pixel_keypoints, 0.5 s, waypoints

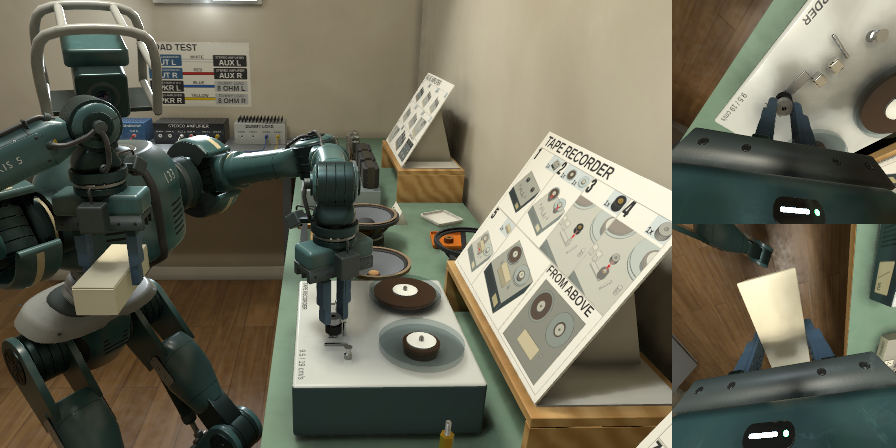R -304 69 740, -1 93 36, 100 0 3, 51. L -4 137 835, -1 94 35, 84 -18 51, 20. Base. Camera 561, 1 -93 -35

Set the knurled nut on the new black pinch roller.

R266449500257574500301574500 L497524500504620513489642486
